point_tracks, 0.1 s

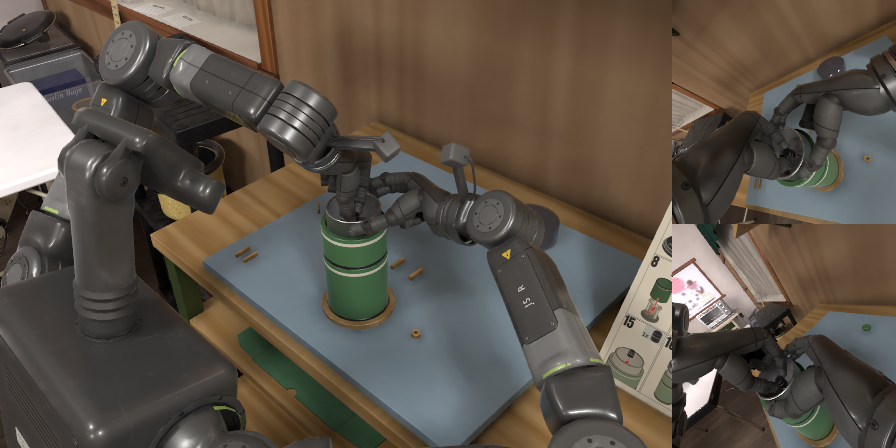R 37 -19 956, -89 27 37, 16 -58 80, 71, tips 15 5 124, 24 91 125, 6 90 125, -10 43 56, -22 42 51. L 24 -15 959, 6 80 59, -40 56 -72, 2, tips 15 -37 125, 15 -62 126, 7 -45 69, -10 -41 62, -21 -41 56. Base. Camera 745, -6 -81 -59
0: (442.9, 185.2, 0.911)
1: (357.4, 229.0, 0.920)
2: (365.8, 192.0, 0.992)
3: (0.015, 0.005, 0.124)
4: (0.024, 0.091, 0.125)
5: (0.006, 0.090, 0.125)
6: (-0.010, 0.043, 0.056)
7: (-0.022, 0.042, 0.051)
10: (348.0, 136.8, 0.888)
11: (349.1, 216.4, 0.951)
12: (355.2, 207.7, 0.967)
13: (0.015, -0.037, 0.125)
14: (0.015, -0.062, 0.126)
15: (0.007, -0.045, 0.069)
16: (-0.010, -0.041, 0.062)
17: (-0.021, -0.041, 0.056)
base: (0.000, 0.000, 0.000)

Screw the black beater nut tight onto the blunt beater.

0: (443.1, 185.2, 0.911)
1: (358.3, 225.7, 0.926)
2: (365.3, 194.7, 0.986)
3: (0.016, 0.024, 0.123)
4: (0.023, 0.081, 0.125)
5: (0.005, 0.082, 0.124)
10: (347.9, 137.1, 0.888)
11: (349.3, 216.2, 0.952)
12: (354.8, 208.4, 0.966)
13: (0.014, -0.047, 0.121)
14: (0.018, -0.049, 0.122)
17: (-0.022, -0.041, 0.056)
